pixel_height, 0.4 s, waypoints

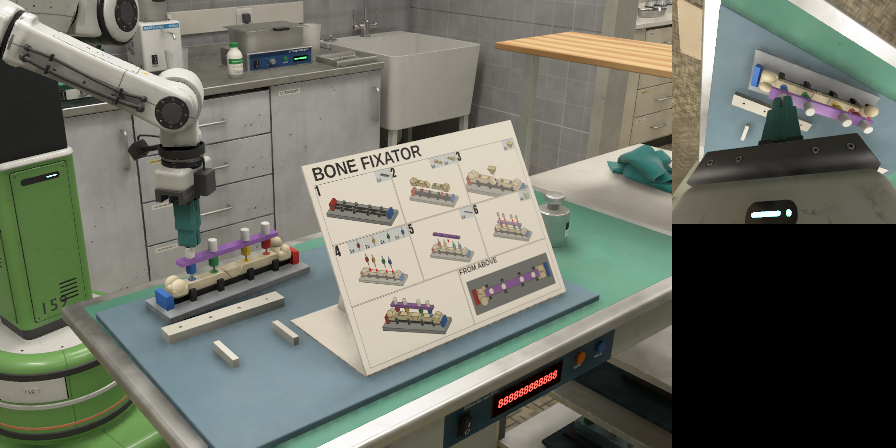R -233 471 1095, 0 100 -1, 32 1 95, 2. Base. Camera 599, 0 38 93, 100 0 0

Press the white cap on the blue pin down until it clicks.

R188243117501501501504 B500500500
